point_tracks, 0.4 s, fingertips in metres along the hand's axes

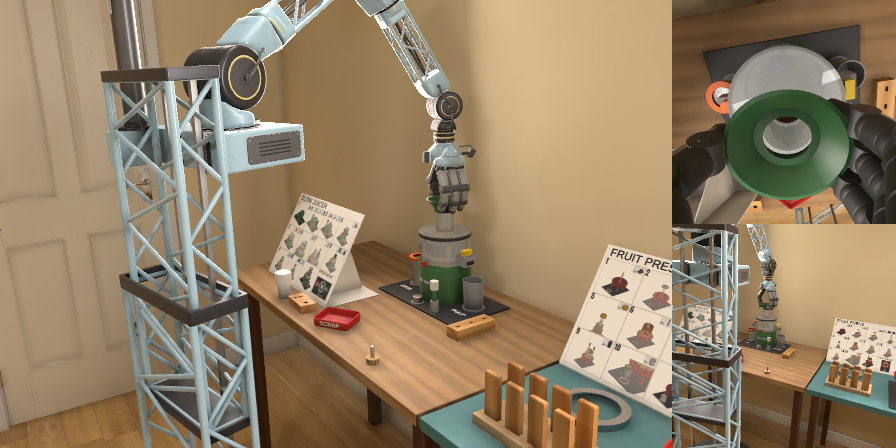R 315 -65 1792, 4 97 25, 30 22 -93, 83, tips 0 -55 176, 30 40 178, 0 52 180, -30 40 178. Camera 707, -5 -97 -25
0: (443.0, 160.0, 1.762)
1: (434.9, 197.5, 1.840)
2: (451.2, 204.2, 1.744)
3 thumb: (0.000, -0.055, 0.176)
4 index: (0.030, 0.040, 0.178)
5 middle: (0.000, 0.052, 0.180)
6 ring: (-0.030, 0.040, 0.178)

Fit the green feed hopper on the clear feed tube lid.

0: (443.4, 163.3, 1.763)
1: (436.1, 201.0, 1.834)
2: (450.0, 207.0, 1.753)
3 thumb: (0.000, -0.037, 0.175)
4 index: (0.030, 0.028, 0.176)
5 middle: (0.000, 0.043, 0.180)
6 ring: (-0.030, 0.028, 0.177)
